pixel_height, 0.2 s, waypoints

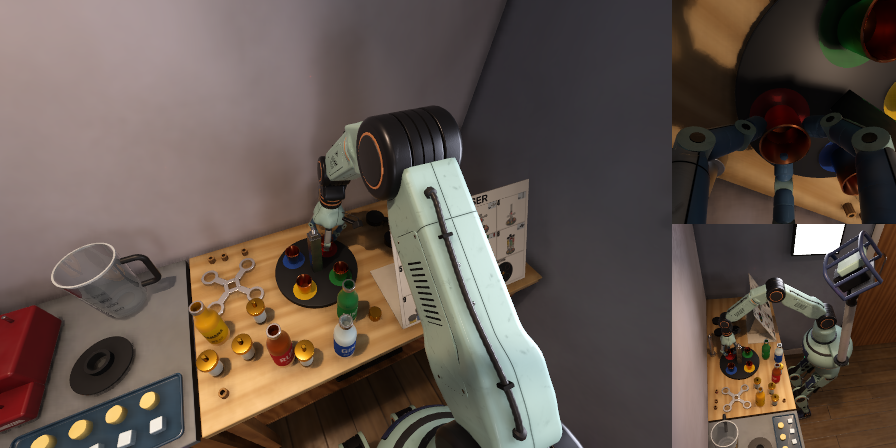R -30 654 539, -10 99 -6, -85 -12 -51, 36, tips 0 -26 146, 23 13 146, -22 12 146. Base. Camera 712, 0 73 68, 100 0 0

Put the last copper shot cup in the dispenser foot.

R326240053500500500486t500513495i485491493m515491493 B500500500
